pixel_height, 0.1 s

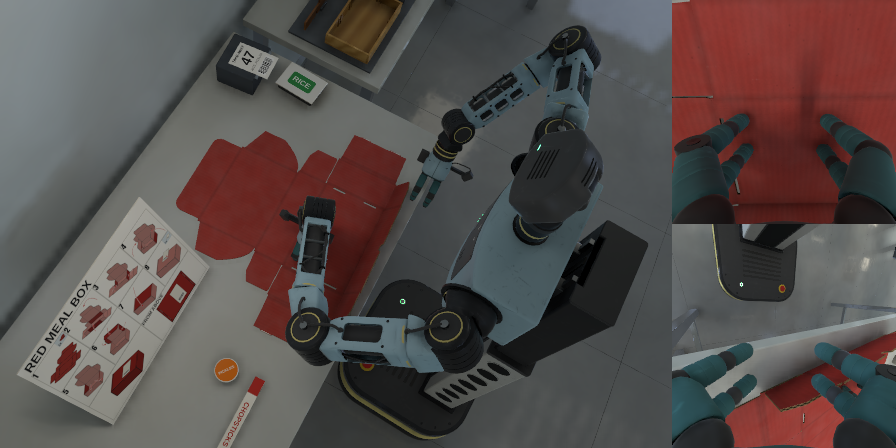R 396 1551 717, -23 86 -45, -39 -51 -77, 57, tips 19 -37 119, 19 37 119, -19 37 119, -19 -37 119. L 110 1578 576, -1 100 0, 45 0 90, 73, tips 19 45 131, 19 -44 131, -19 -43 131, -19 46 131. Base. Camera 1594, 10 92 37, 99 -11 0

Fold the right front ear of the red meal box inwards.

R418194036501497499499t500500500i500500500m500500500r500500500 L310248004499501499503t499501501i500499500m500498500r500500501 B500500500
